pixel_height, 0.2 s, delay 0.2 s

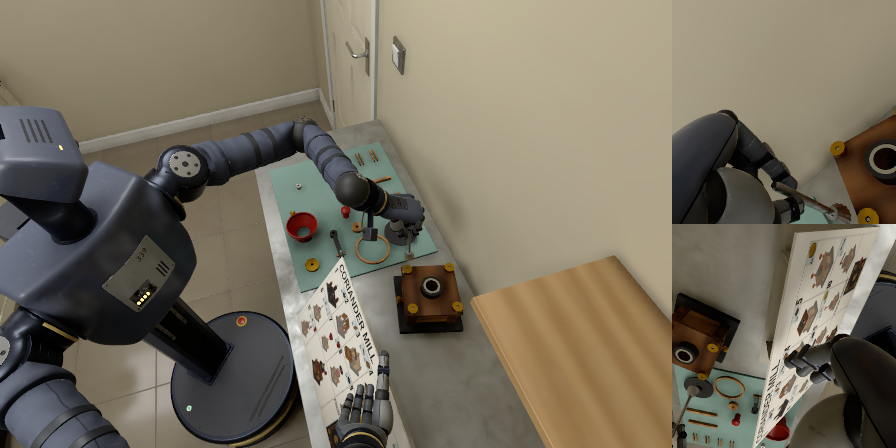R 27 645 146, 17 24 96, -10 97 -23, 96, tips 15 -12 123, 21 106 124, 4 106 125, -13 107 122, -28 104 102. L 126 771 502, 15 99 2, -98 15 -10, 0, tips 15 -36 124, 16 -54 126, 6 -44 65, -10 -43 57, -22 -41 52. Base. Camera 1019, -6 82 57, 100 7 0

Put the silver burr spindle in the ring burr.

R379376374500500500500t500500500r500500500 L431255253500508493500t501493497i501507497m500500501r500501500l500500501 B500500500
